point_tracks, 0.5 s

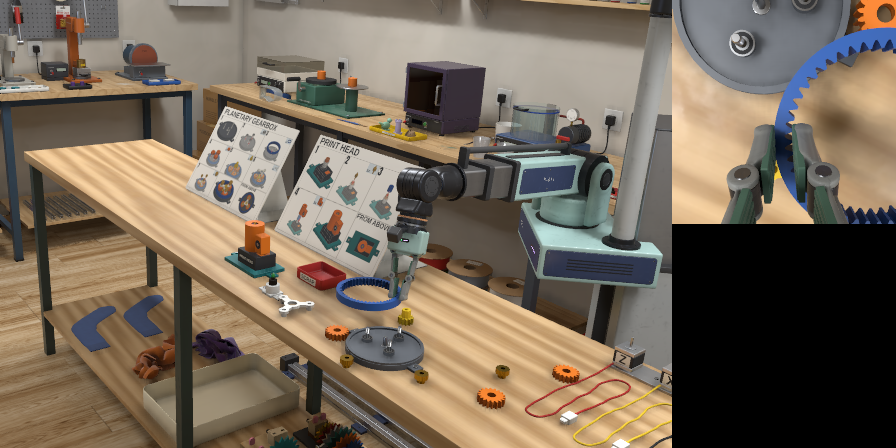R 130 142 1557, -18 98 2, -91 -18 37, 11. Base. Camera 707, 5 -95 -32
0: (408.2, 234.7, 1.554)
1: (404.6, 292.9, 1.551)
2: (390.6, 289.7, 1.562)
base: (0.000, 0.000, 0.000)

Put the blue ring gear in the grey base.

0: (427.7, 256.5, 1.442)
1: (422.1, 318.7, 1.440)
2: (412.1, 316.6, 1.447)
